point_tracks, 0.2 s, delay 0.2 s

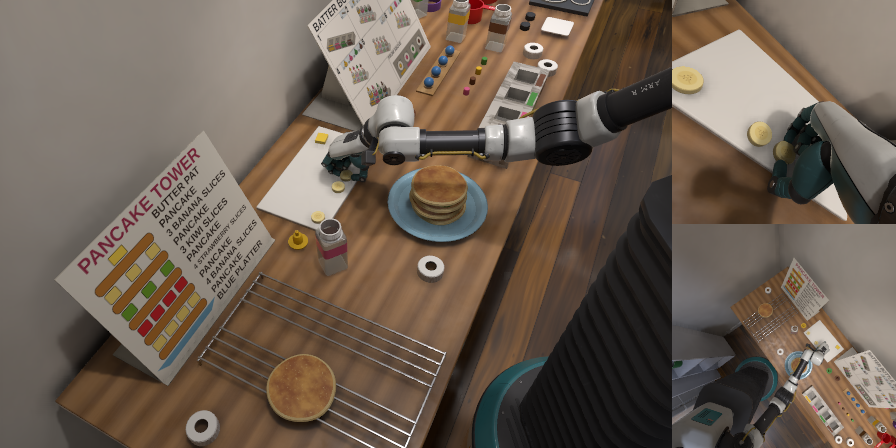R 23 -107 1240, 4 63 78, -92 -27 27, 13, tips 17 26 107, 18 65 108, 7 43 74, -10 40 66, -22 39 59. Base. Camera 1760, -4 -63 -77
0: (343.6, 137.9, 1.147)
1: (351.6, 178.6, 1.236)
2: (338.3, 175.0, 1.245)
3: (0.017, 0.026, 0.107)
4: (0.018, 0.065, 0.108)
5: (0.007, 0.043, 0.074)
6: (-0.010, 0.040, 0.066)
7: (-0.022, 0.039, 0.059)
base: (0.000, 0.000, 0.000)

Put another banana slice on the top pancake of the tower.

0: (346.4, 130.7, 1.127)
1: (354.1, 172.5, 1.216)
2: (341.3, 169.1, 1.224)
3: (0.017, 0.027, 0.106)
4: (0.017, 0.064, 0.108)
5: (0.007, 0.043, 0.073)
6: (-0.010, 0.040, 0.065)
7: (-0.021, 0.039, 0.059)
